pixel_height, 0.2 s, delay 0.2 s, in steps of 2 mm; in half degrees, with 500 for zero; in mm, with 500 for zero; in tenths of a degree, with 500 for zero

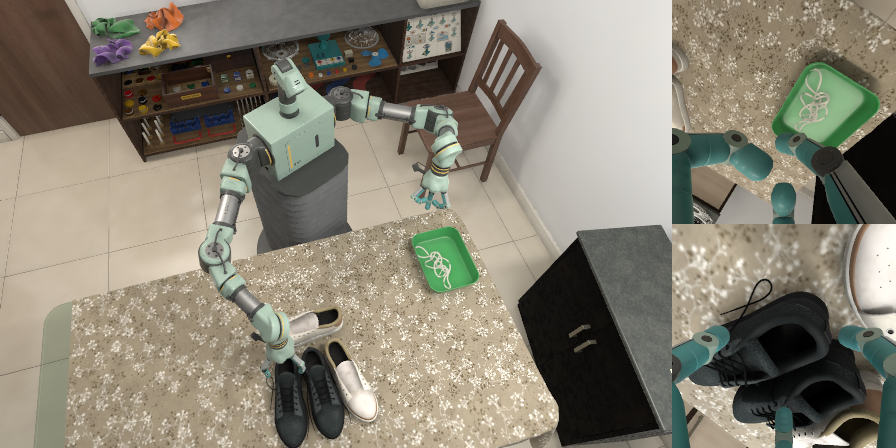R -191 1435 345, 2 98 -19, 80 10 59, 106, tips 0 -61 147, 53 31 147, -53 30 147. L 303 1253 835, -12 95 -27, 27 30 92, 9, tips 0 0 147, 16 -9 109, -16 -10 109. Base. Camera 1564, -1 85 52, 100 1 0

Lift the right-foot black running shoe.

R285366036499501500501t500500500i500500500m500500499 L427205155500500500499t500500500i500500500m500500500 B500500500
